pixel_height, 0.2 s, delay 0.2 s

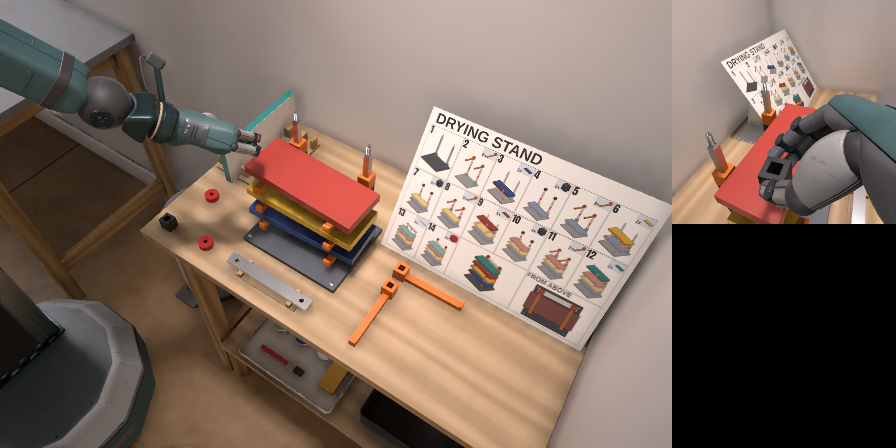R -156 619 668, 37 71 60, 85 0 -52, 19, tips 15 30 124, 24 64 126, 6 64 125. Base. Camera 874, 0 79 61, 100 -1 0

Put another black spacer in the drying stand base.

R299129283500504500485t503522493i498488496m500490496
